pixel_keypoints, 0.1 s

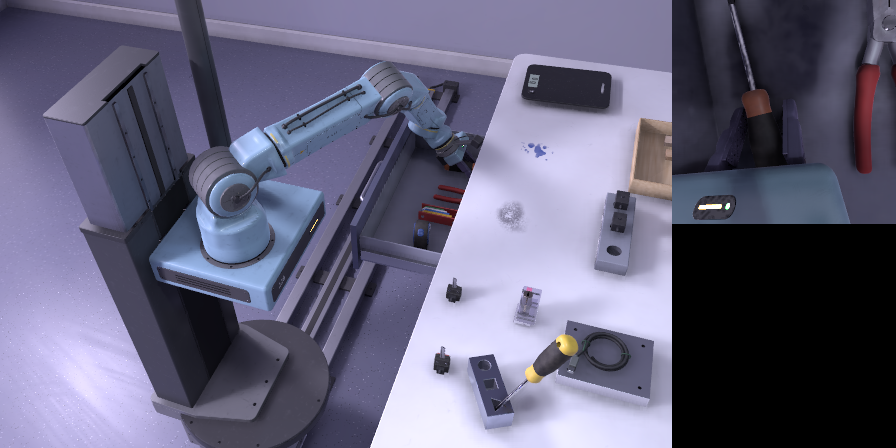R 364 -141 1881, 65 67 36, -33 67 -67, 39. Base. Camera 1253, -7 -71 -70

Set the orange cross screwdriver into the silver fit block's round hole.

R605376498632412499630430501
